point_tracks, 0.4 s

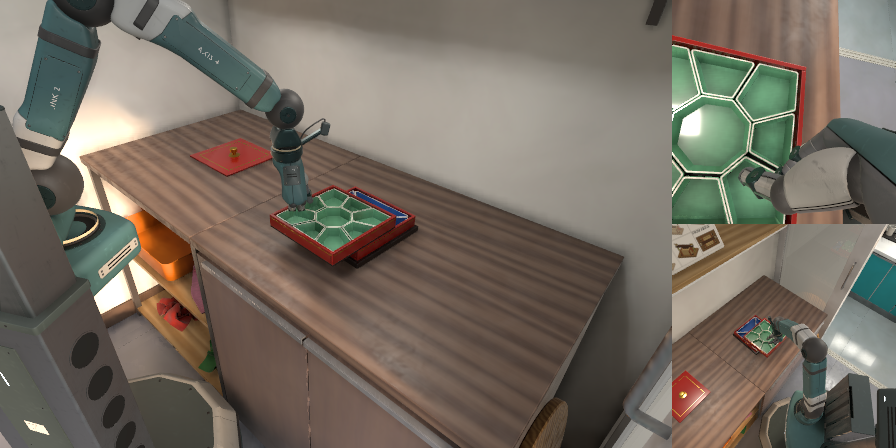R -93 -48 990, -11 33 94, 12 94 -32, 0, tips 49 43 119, 21 48 121, 5 40 64. Base. Camera 640, 1 -83 -56
0: (295.7, 179.9, 0.878)
1: (294.2, 198.1, 0.993)
2: (295.0, 206.1, 0.987)
3: (0.049, 0.043, 0.119)
4: (0.021, 0.048, 0.121)
5: (0.005, 0.040, 0.064)
base: (0.000, 0.000, 0.000)

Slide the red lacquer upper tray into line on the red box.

0: (303.8, 190.6, 0.841)
1: (289.1, 210.2, 0.949)
2: (292.4, 218.3, 0.944)
5: (0.006, 0.040, 0.064)
